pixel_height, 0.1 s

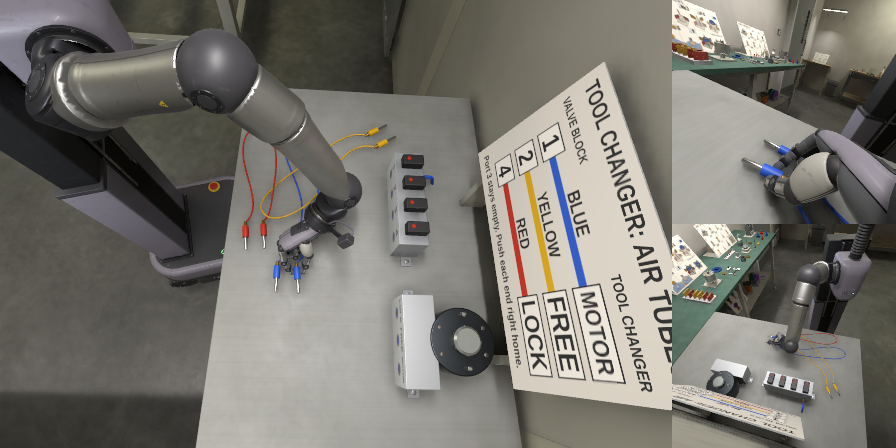R -47 691 157, 4 82 -57, -100 0 -7, 2, tips 13 27 104, 13 47 105, 5 37 55, -8 30 54. Base. Camera 705, 5 93 35, 100 -5 0

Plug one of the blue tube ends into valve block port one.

R296260055500482500498t502521492i504480491m500500500r500500500 B500500500
